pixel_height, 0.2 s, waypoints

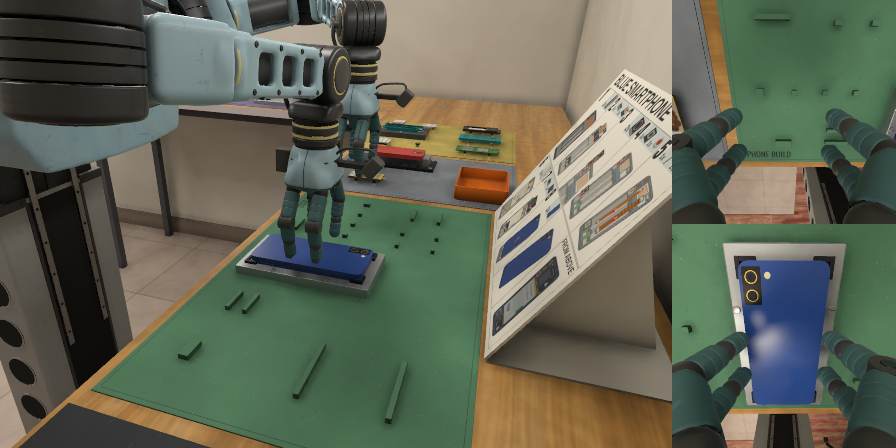R -26 299 599, -2 100 -1, -30 -1 -95, 62, tips 19 -38 131, 19 40 131, -19 40 131, -19 -39 132. L 39 250 803, 0 100 0, -31 0 -95, 70, tips 19 43 129, 19 -43 129, -19 -43 129, -19 43 129. Base. Camera 349, 1 42 91, 100 -2 0

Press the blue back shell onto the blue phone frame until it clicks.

R313238047500500500489t500505500i500495500m500495500r500505500 L355159099500500500499t500500500i500500500m500500500r500500500
